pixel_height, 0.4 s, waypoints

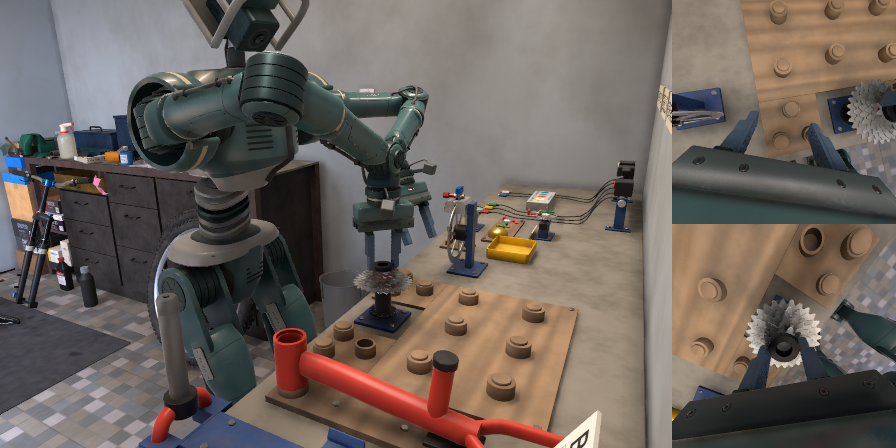R 83 349 901, -1 100 1, -97 -1 -23, 39. L 180 347 1050, 28 88 -38, -80 0 -60, 69. Base. Camera 469, -1 28 96, 100 3 0

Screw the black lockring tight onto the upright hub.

R382260120500501500517 L419235122 B500500500
